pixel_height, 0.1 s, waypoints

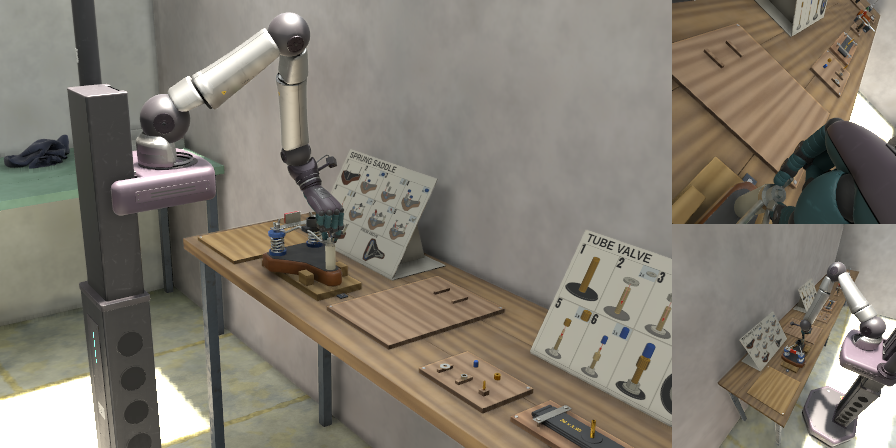R -19 728 2059, 1 100 0, 68 0 -73, 5, tips 10 32 124, 17 60 125, 7 45 63, -10 43 57, -22 41 51. Base. Camera 867, 0 32 95, 100 1 0

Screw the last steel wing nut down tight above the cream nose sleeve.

R328236138500581501497t506502500i499499500m500499506r500498505l500499504 B500500500
